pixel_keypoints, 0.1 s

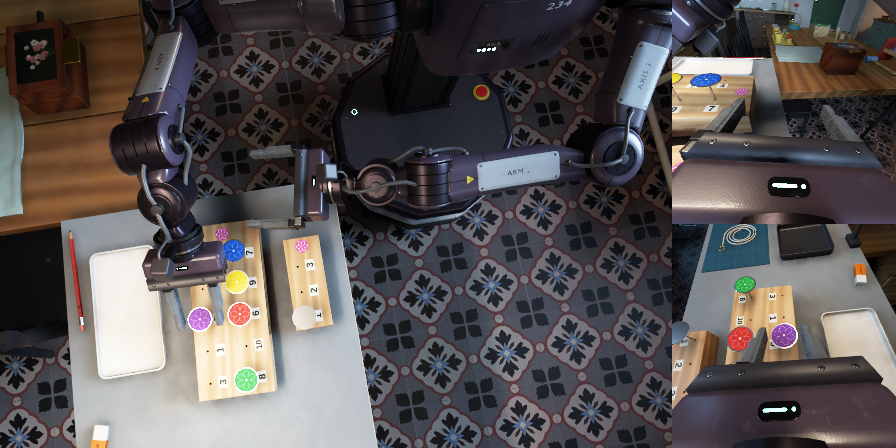R -211 146 852, 10 89 45, -99 13 -4, 49. L -133 -59 920, -97 4 23, 1 -98 22, 110. Camera 943, 1 -20 -98

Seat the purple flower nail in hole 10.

R347540500373638499355641501 L489442504423393505420504507
